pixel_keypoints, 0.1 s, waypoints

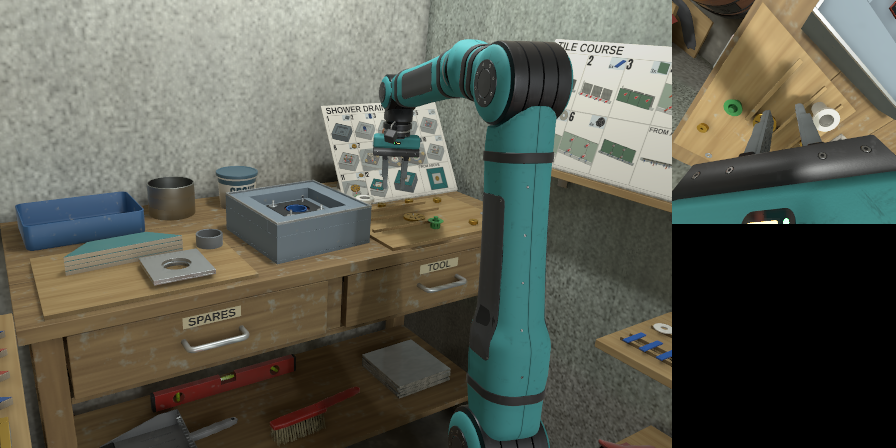R 144 -101 1469, -4 95 32, -100 -5 4, 32. Camera 517, 3 -94 -34

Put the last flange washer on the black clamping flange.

R585365520593435520572435519
